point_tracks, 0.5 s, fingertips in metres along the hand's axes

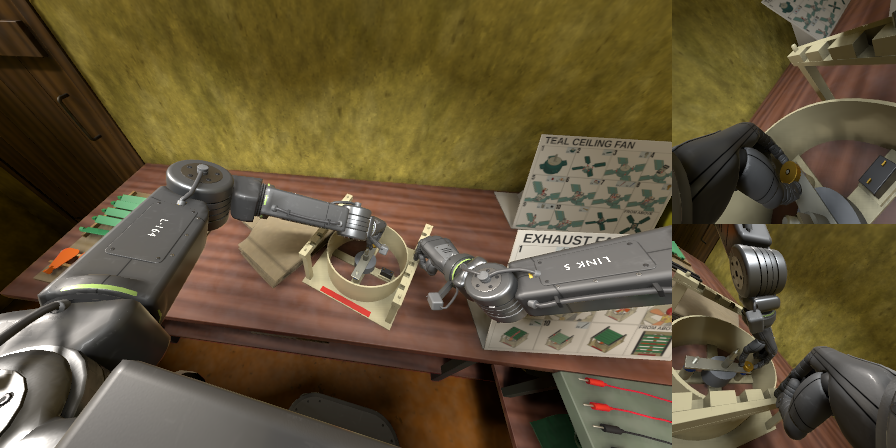R 191 82 551, -10 37 93, -24 -91 34, 0, tips 18 37 68, 14 43 105, 5 37 63, -9 34 55, -19 32 50. L 112 54 690, 3 63 77, -61 63 -49, 15, tips 12 -20 104, 12 -59 105, 6 -37 62, -8 -34 56, -18 -33 50. Base. Head 14 49. Camera 1415, 0 -66 -75
0: (443.7, 243.5, 0.440)
1: (418.3, 262.3, 0.548)
2: (415.3, 254.1, 0.555)
3 thumb: (0.018, 0.037, 0.068)
4 index: (0.014, 0.043, 0.105)
5 middle: (0.005, 0.037, 0.063)
6 ring: (-0.009, 0.034, 0.055)
7 little: (-0.019, 0.032, 0.050)
10: (378.0, 214.4, 0.597)
11: (370.2, 245.5, 0.681)
12: (376.5, 237.6, 0.698)
13 thumb: (0.012, -0.020, 0.104)
14 index: (0.012, -0.059, 0.105)
15 middle: (0.006, -0.037, 0.062)
16 ring: (-0.008, -0.034, 0.056)
17 little: (-0.018, -0.033, 0.050)
base: (0.000, 0.000, 0.000)
head: (0.247, 0.850)

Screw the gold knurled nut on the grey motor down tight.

0: (441.7, 244.6, 0.448)
1: (417.4, 263.5, 0.556)
2: (414.4, 255.4, 0.563)
4 index: (0.013, 0.049, 0.106)
6 ring: (-0.008, 0.034, 0.056)
7 little: (-0.019, 0.032, 0.051)
10: (378.0, 214.2, 0.598)
11: (371.6, 243.4, 0.686)
12: (375.0, 238.7, 0.696)
13 thumb: (0.014, -0.043, 0.097)
14 index: (0.016, -0.036, 0.097)
15 middle: (0.006, -0.037, 0.061)
16 ring: (-0.008, -0.034, 0.054)
17 little: (-0.018, -0.033, 0.049)
